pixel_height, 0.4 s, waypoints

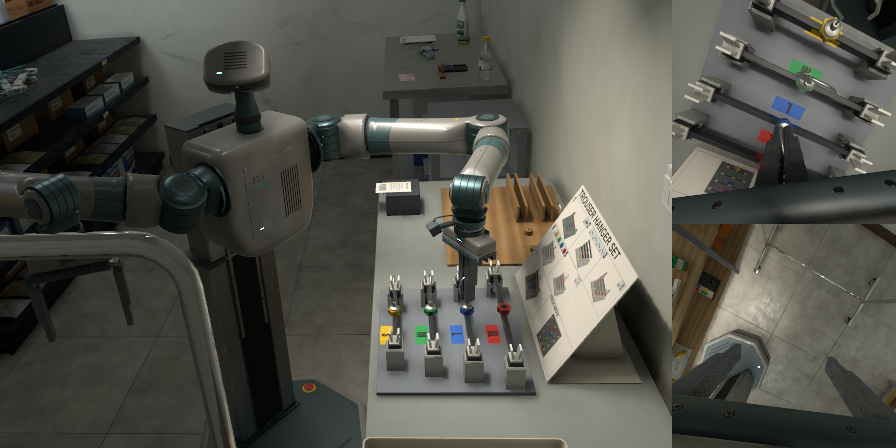R -509 691 978, 0 100 0, -97 0 -26, 128. L 233 851 1228, 0 100 0, -47 0 88, 3. Base. Camera 974, -4 47 88, 100 8 0

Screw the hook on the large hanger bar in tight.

R090324283500500499500 L466294123500616500497 B500500500
